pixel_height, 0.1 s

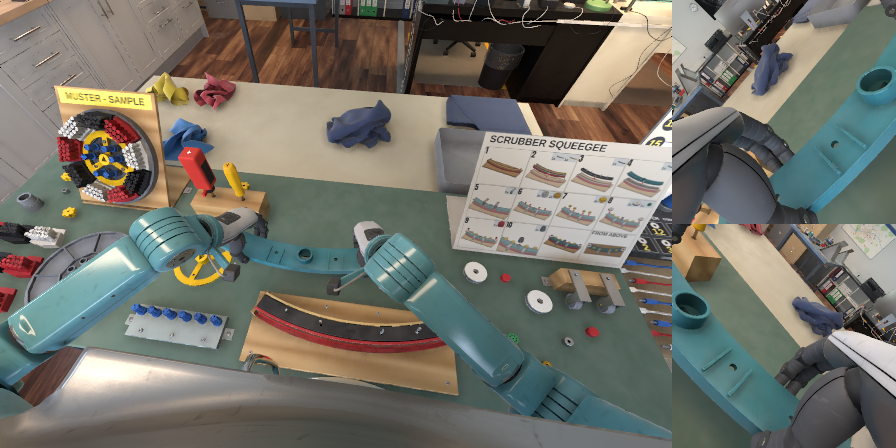R 57 512 274, 0 100 6, -8 -6 100, 47, tips 15 16 124, 24 78 126, 7 78 125. L -179 513 307, 2 100 6, -35 6 -94, 47, tips 15 -14 125, 24 -76 126, 7 -76 126. Base. Camera 651, 0 82 58, 100 0 0

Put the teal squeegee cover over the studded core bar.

R359261144499500500485t501524495i499487498m499489497 L247247143499500500485t500484498i499508499m499507498 B500500500
